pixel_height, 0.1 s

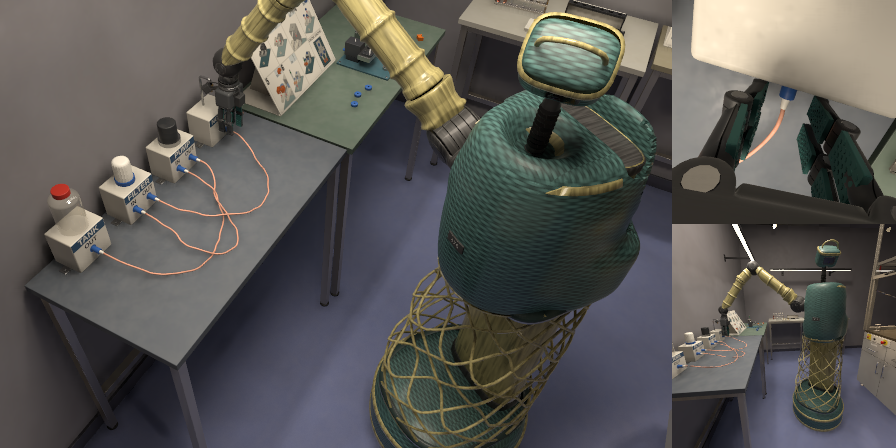R -274 1225 1562, -4 100 2, 45 0 89, 41. Camera 1298, 4 73 68, 100 -5 0

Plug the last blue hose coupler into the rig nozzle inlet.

R233117105500500500518
